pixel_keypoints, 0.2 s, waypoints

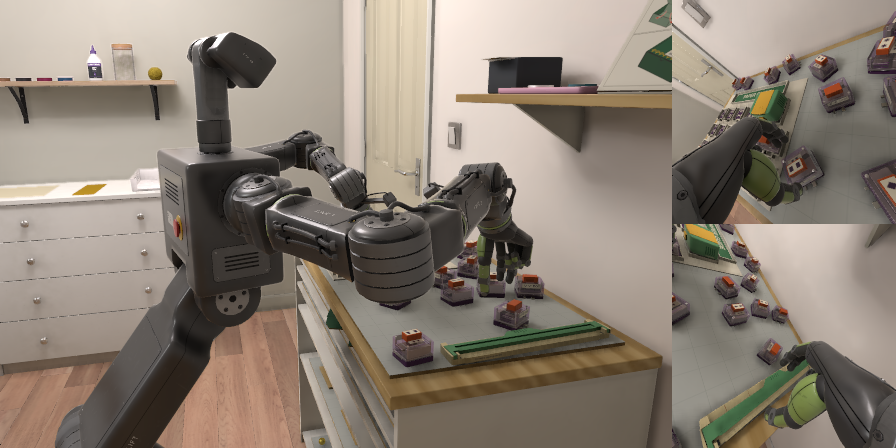R 290 105 955, 2 97 24, 66 -19 73, 66, tips 15 6 125, 24 87 125, 6 88 125, -10 40 66, -21 39 59. L 97 82 1301, 1 97 24, -56 21 -80, 63, tips 16 -8 124, 24 -86 126, 7 -86 126, -10 -40 66, -22 -39 59. Base. Camera 1339, -1 -97 -24

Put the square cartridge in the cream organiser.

R661488500646595498668574502t500500500i500500500m500501500r500500500l500500500 L538483502t500500500i500499500m500500500r500499499l500500500 B500500500
